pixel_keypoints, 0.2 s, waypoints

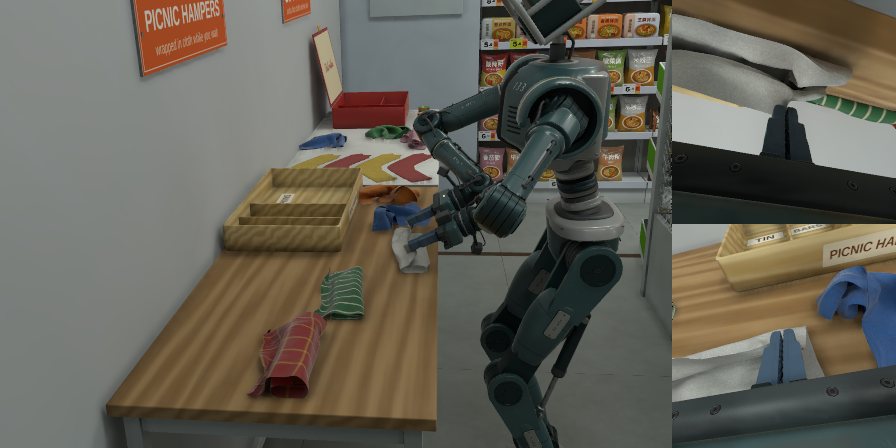R 206 -11 1934, -87 41 27, 12 -36 92, 2. L 192 50 1759, -88 39 29, -13 38 -92, 2. Base. Camera 706, -4 -94 -34

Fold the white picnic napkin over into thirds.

R617467500576497498577491502 L623503500578533502579529498
